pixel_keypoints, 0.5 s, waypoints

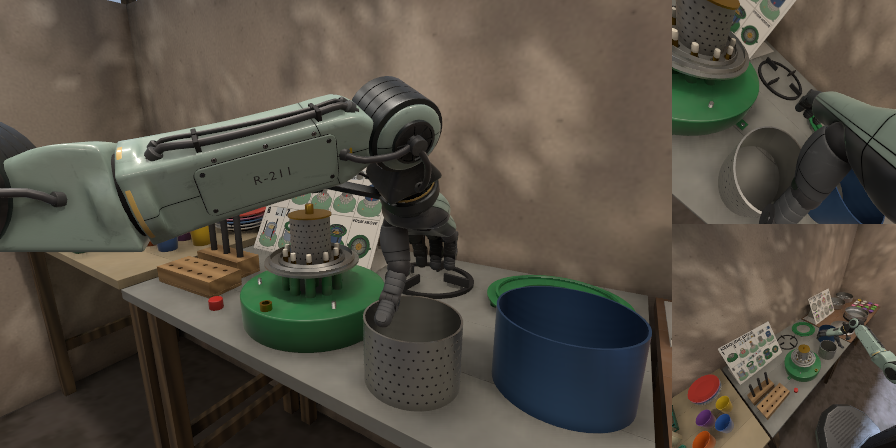R 100 100 522, 3 97 24, 46 -23 86, 115, tips 19 -44 126, 27 155 126, 5 155 127, -16 153 124. Base. Camera 357, -3 -97 -25

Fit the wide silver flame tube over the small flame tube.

R571522519554680520583615516t500518513i500482516m500483514r500485514 B500500500
